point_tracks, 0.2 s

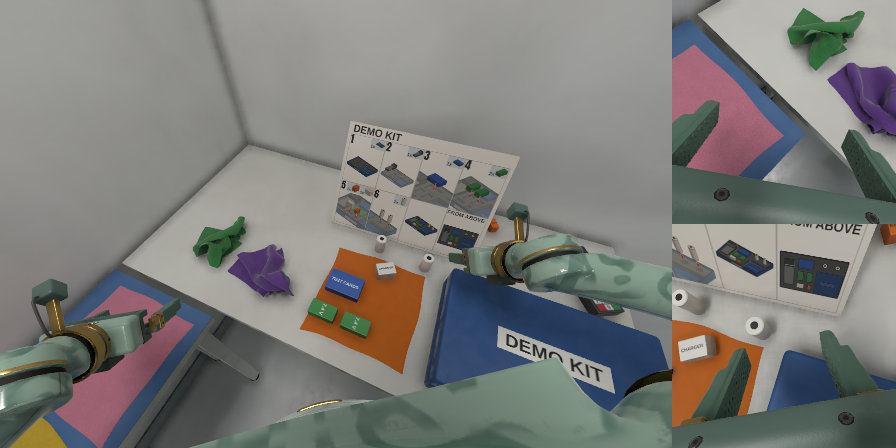R 293 71 577, -4 7 100, 100 -7 5, 63. L -355 158 475, -14 -5 99, 98 -14 13, 110. Base. Head -12 52. Camera 649, 0 -62 -78
0: (506.7, 259.1, 0.457)
1: (450.3, 256.8, 0.575)
2: (487.2, 254.1, 0.578)
10: (85.4, 344.4, 0.357)
11: (176.6, 304.2, 0.484)
12: (98.7, 317.6, 0.467)
base: (0.000, 0.000, 0.000)
head: (-0.201, 0.900)

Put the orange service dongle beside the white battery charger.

0: (521.0, 256.9, 0.459)
1: (462.1, 254.0, 0.577)
2: (498.8, 251.5, 0.581)
10: (85.4, 344.2, 0.357)
11: (176.5, 304.0, 0.484)
12: (98.7, 317.5, 0.467)
base: (0.000, 0.000, 0.001)
